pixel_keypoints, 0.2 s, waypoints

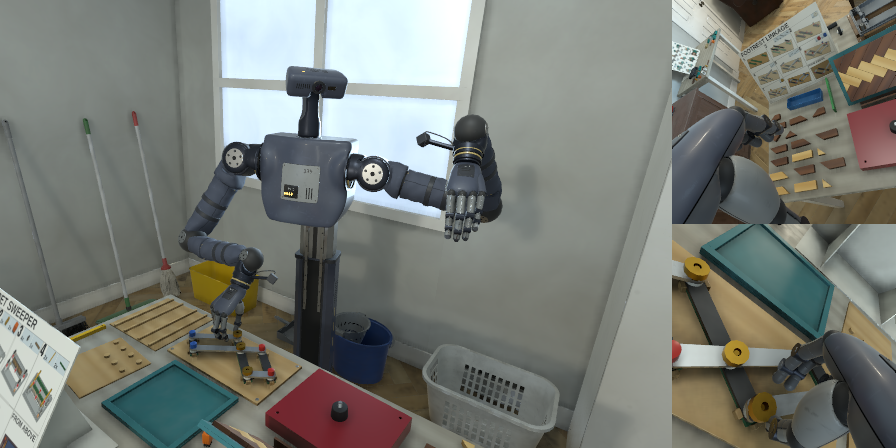R -309 318 1154, -6 95 31, -54 23 -81, 31, tips 12 23 124, 23 69 125, 6 69 125, -10 40 66, -21 39 59. L 249 4 852, -6 95 30, 27 -28 92, 96, tips 15 12 123, 21 -106 124, 4 -106 125, -13 -107 122, -28 -104 102. Base. Camera 718, 6 -95 -30

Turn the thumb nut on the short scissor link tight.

R400611484409660488393673481t503501500i500501500m500500500r500500500l500500500 L622419500 B500500500
